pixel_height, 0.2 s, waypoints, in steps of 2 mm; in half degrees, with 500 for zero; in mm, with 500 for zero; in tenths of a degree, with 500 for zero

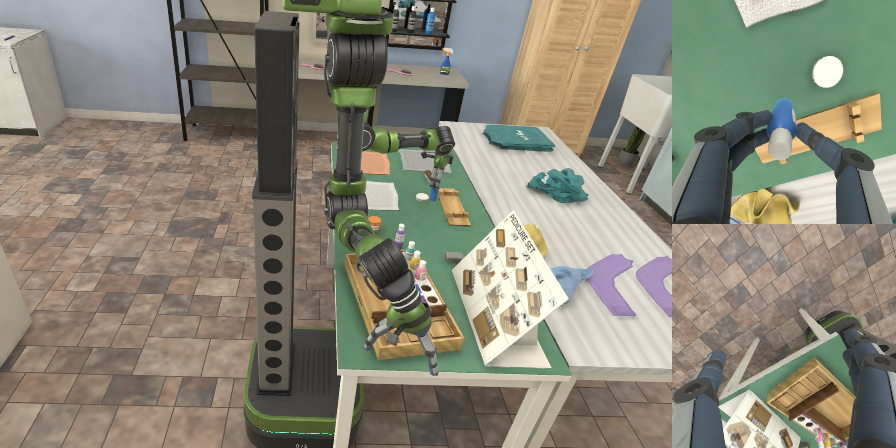R 193 790 690, 0 100 0, -89 0 46, 126, tips 0 -75 146, 12 74 147, -12 74 147. L 475 914 1708, -1 100 1, 41 0 91, 23, tips 0 20 144, 12 -21 146, -12 -20 147. Base. Camera 1866, 4 56 83, 100 -7 0

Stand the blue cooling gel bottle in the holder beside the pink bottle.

R400354538 L440190477499510501485t500489497i500509497m500510496 B500500500
